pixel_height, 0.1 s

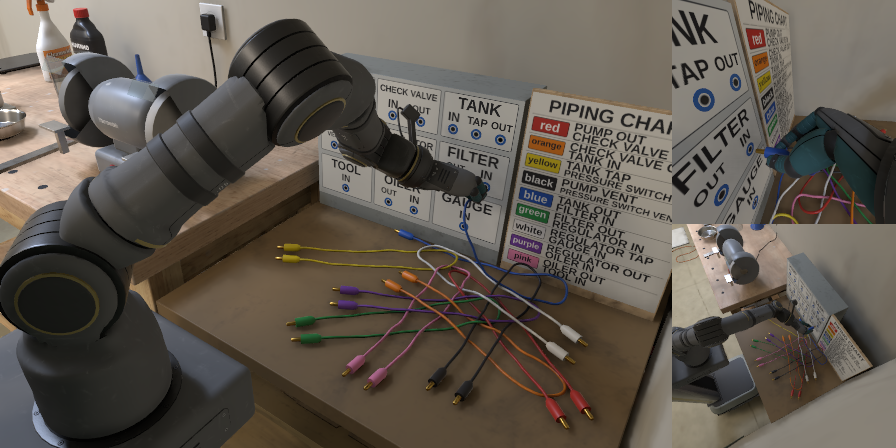R 220 401 769, 52 64 57, 74 0 -67, 3, tips 14 29 104, 13 50 106, 6 38 53. Base. Camera 550, 0 51 86, 100 1 0

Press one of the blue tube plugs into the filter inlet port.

R473193149500500500497t500509497i501489497 B500500500
